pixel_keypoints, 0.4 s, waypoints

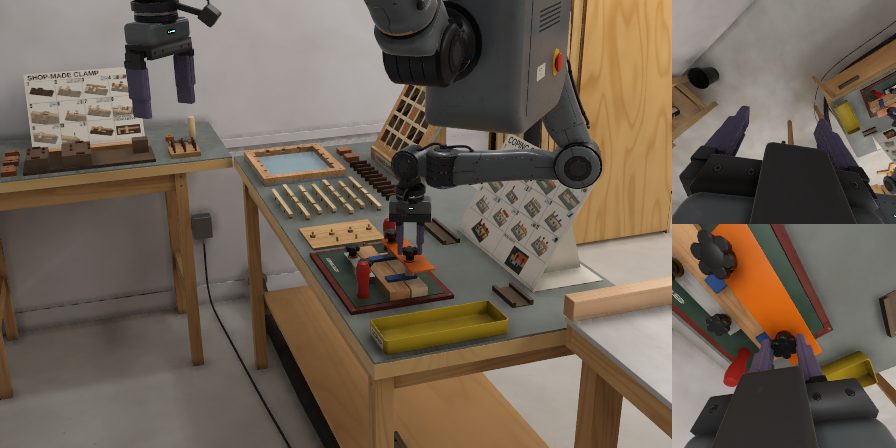R 172 56 1969, 3 93 36, 100 1 -9, 34. L -261 -185 1286, 2 93 36, 47 -33 82, 94. Base. Camera 883, -2 -93 -36

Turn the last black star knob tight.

R573462500570532503575537497 L321198500 B500500500
